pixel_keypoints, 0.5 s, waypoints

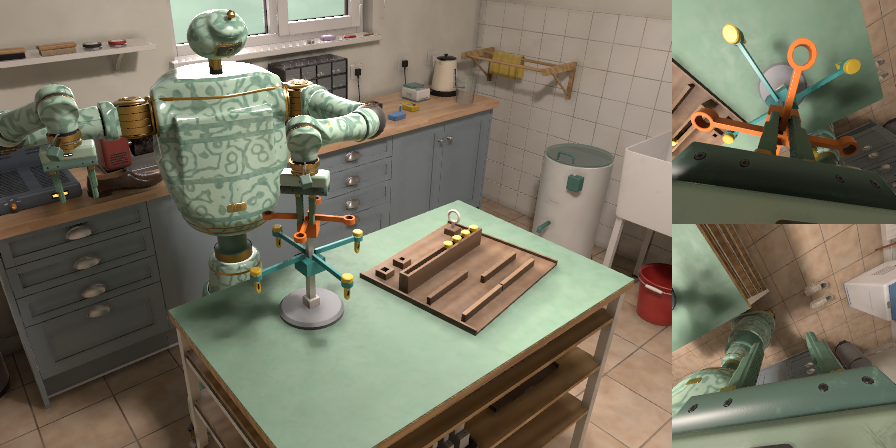R -595 -68 1291, 0 88 48, -93 18 -33, 60. L -71 -13 1348, 1 89 46, -99 -6 13, 15. Base. Camera 904, -1 -88 -47

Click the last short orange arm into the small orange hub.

R232382500 L469414496462483497479484496 B500500500
